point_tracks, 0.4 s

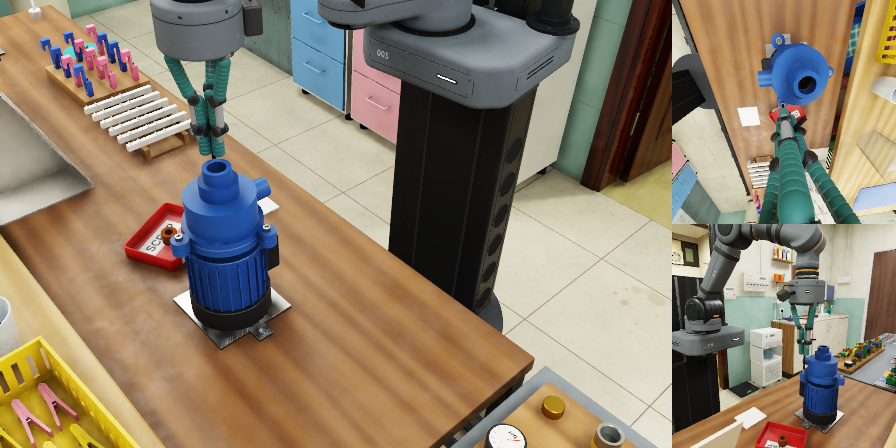R -157 -102 902, -1 77 63, -16 62 -76, 4. Base. Camera 732, 1 -77 -64
0: (201.8, 56.7, 0.826)
1: (214.6, 138.5, 0.911)
2: (209.0, 148.6, 0.892)
base: (0.000, 0.000, 0.000)

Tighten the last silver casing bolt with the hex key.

0: (202.4, 62.1, 0.830)
1: (212.4, 143.8, 0.914)
2: (211.9, 152.3, 0.899)
